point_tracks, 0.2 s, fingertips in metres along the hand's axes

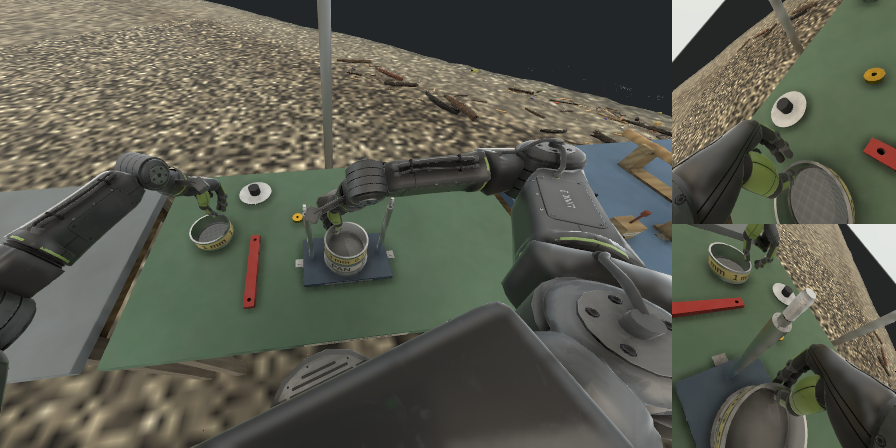R -7 12 579, 8 68 73, -59 -56 58, 1, tips 14 38 125, 24 54 126, 6 54 125, -10 43 56, -22 42 51. L -345 -39 652, -3 69 72, -23 70 -68, 15, tips 15 -32 124, 24 -61 125, 6 -63 124, -10 -40 66, -22 -40 59. Base. Head -22 52. Camera 1292, 0 -61 -79
0: (327.4, 191.1, 0.492)
1: (334.6, 229.9, 0.573)
2: (329.8, 225.1, 0.585)
3 thumb: (0.014, 0.038, 0.125)
4 index: (0.024, 0.054, 0.126)
5 middle: (0.006, 0.054, 0.125)
6 ring: (-0.010, 0.043, 0.056)
7 little: (-0.022, 0.042, 0.051)
10: (199.5, 174.6, 0.566)
11: (212.8, 213.5, 0.640)
12: (219.9, 205.7, 0.664)
13 thumb: (0.015, -0.032, 0.124)
14 index: (0.024, -0.061, 0.125)
15 middle: (0.006, -0.063, 0.124)
16 ring: (-0.010, -0.040, 0.066)
17 little: (-0.022, -0.040, 0.059)
base: (0.000, 0.000, 0.000)
head: (-0.387, 0.908)

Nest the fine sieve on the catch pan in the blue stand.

0: (327.3, 184.8, 0.478)
1: (336.4, 226.9, 0.556)
2: (328.3, 219.1, 0.576)
3 thumb: (0.014, 0.034, 0.124)
4 index: (0.024, 0.062, 0.126)
5 middle: (0.006, 0.060, 0.125)
6 ring: (-0.010, 0.042, 0.058)
7 little: (-0.022, 0.042, 0.053)
10: (203.2, 180.9, 0.582)
11: (216.6, 217.2, 0.659)
12: (221.8, 211.1, 0.677)
13 thumb: (0.015, -0.037, 0.123)
14 index: (0.023, -0.058, 0.125)
15 middle: (0.006, -0.060, 0.125)
17 little: (-0.021, -0.040, 0.059)
head: (-0.384, 0.907)
